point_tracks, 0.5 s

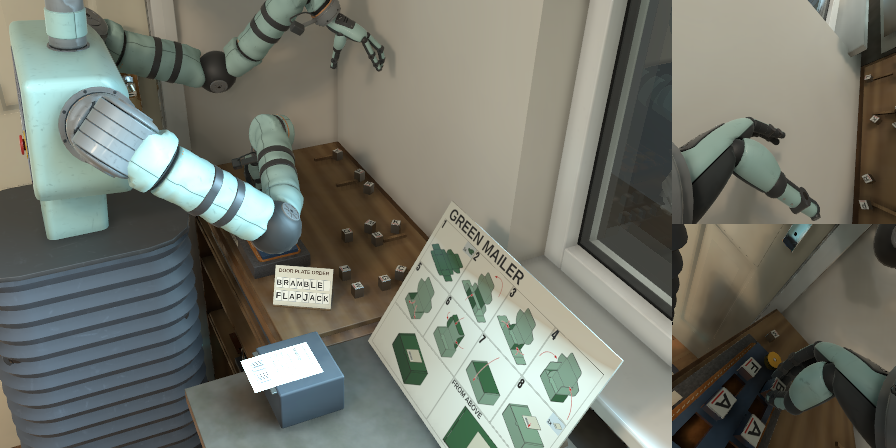R -176 -77 1678, 0 84 54, -38 -50 78, 14, tips 14 25 105, 21 52 105, 6 52 105. L 43 -337 1607, 12 72 69, -97 -5 22, 81, tips 12 10 103, 20 -89 104, 5 -89 105. Base. Camera 933, 0 -84 -55
0: (251.8, 139.1, 1.613)
1: (257.4, 191.7, 1.665)
2: (252.8, 184.6, 1.691)
3: (0.014, 0.025, 0.105)
4: (0.021, 0.052, 0.105)
5: (0.006, 0.052, 0.105)
10: (349.6, 12.4, 1.525)
11: (332.3, 63.7, 1.618)
12: (378.9, 64.0, 1.596)
13: (0.012, 0.010, 0.103)
14: (0.020, -0.089, 0.104)
15: (0.005, -0.089, 0.105)
base: (0.000, 0.000, 0.000)

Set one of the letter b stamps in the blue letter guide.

0: (250.8, 139.7, 1.616)
1: (256.0, 191.0, 1.672)
2: (253.3, 186.8, 1.688)
3: (0.015, 0.041, 0.099)
4: (0.019, 0.043, 0.102)
5: (0.005, 0.044, 0.102)
10: (349.5, 12.4, 1.525)
11: (332.2, 63.7, 1.618)
12: (378.9, 64.0, 1.596)
13: (0.012, 0.010, 0.104)
15: (0.005, -0.090, 0.105)
